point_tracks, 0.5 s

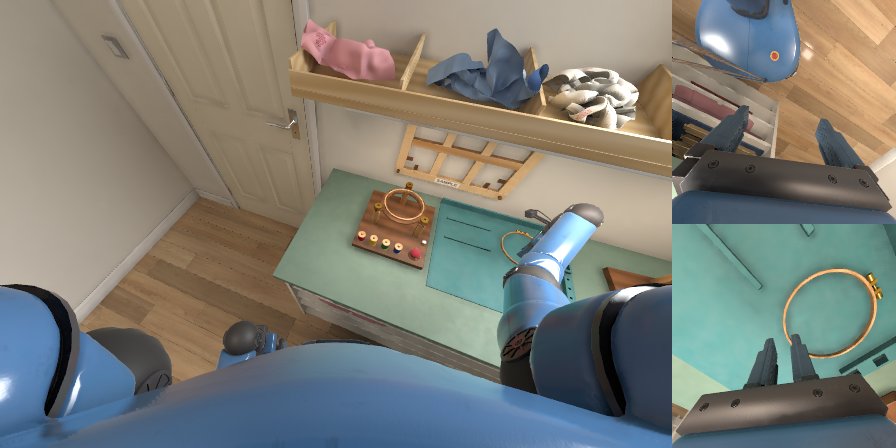R 677 102 802, 0 55 84, 80 -50 32, 22. L -212 381 693, 0 55 84, -100 0 0, 94. Base. Camera 1630, 0 -55 -84
0: (551.3, 234.8, 0.701)
1: (521.1, 254.9, 0.795)
2: (527.3, 248.4, 0.809)
10: (255.0, 342.1, 0.593)
11: (248.2, 346.1, 0.693)
12: (285.0, 346.0, 0.693)
base: (0.000, 0.000, 0.000)

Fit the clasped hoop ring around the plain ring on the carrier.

0: (547.1, 237.3, 0.715)
1: (517.9, 256.7, 0.808)
2: (524.1, 250.4, 0.822)
10: (255.1, 342.1, 0.593)
11: (248.2, 346.1, 0.694)
12: (285.0, 346.0, 0.694)
